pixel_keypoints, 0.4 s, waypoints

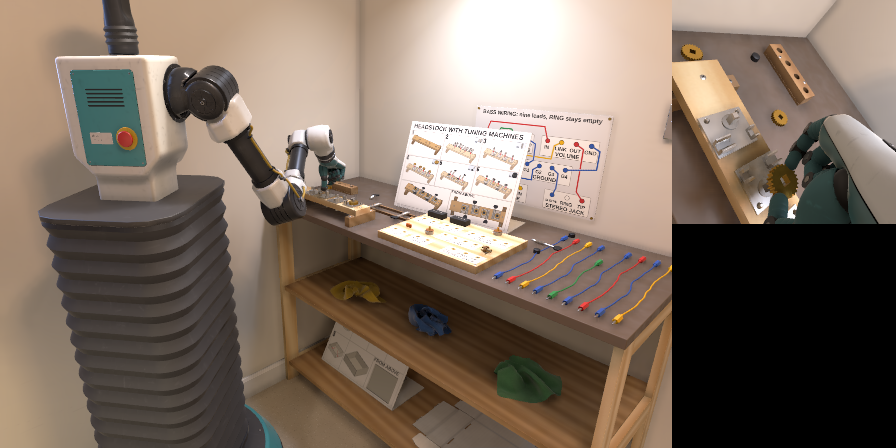R -26 -118 1574, 2 94 35, 33 -33 88, 14, tips 18 26 106, 18 67 108, 6 45 63, -10 42 56, -22 42 51. Base. Camera 510, -2 -94 -35

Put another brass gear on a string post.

R491402504491454507492451500t500502498i501495498m500500500r500500500l501499501 B500500500
